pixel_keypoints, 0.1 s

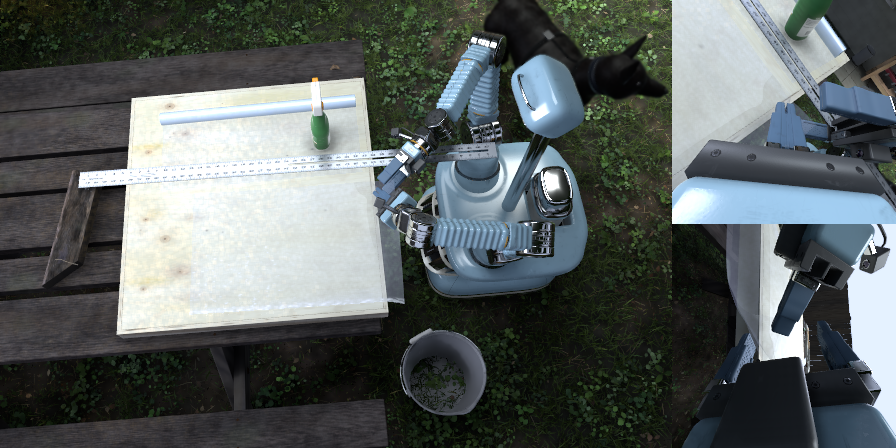R 139 -111 1751, -68 73 -4, -20 -23 -95, 91. L 121 -83 1749, -41 -45 80, 65 -76 -9, 2. Camera 2429, -5 -39 -92

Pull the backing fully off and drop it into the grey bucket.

R578393502551447500546430504 L563481495545447495538459495
